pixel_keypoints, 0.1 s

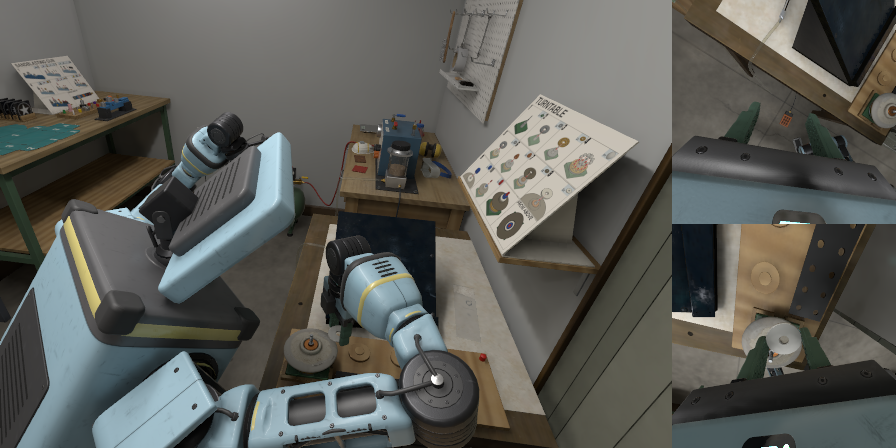R 7 240 806, -8 86 50, 40 49 -77, 45. L -215 -87 1044, 34 75 56, 25 51 -83, 65. Base. Camera 756, 8 -86 -51

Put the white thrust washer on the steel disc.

R487591513478639508488666516 L406402500 B500500500
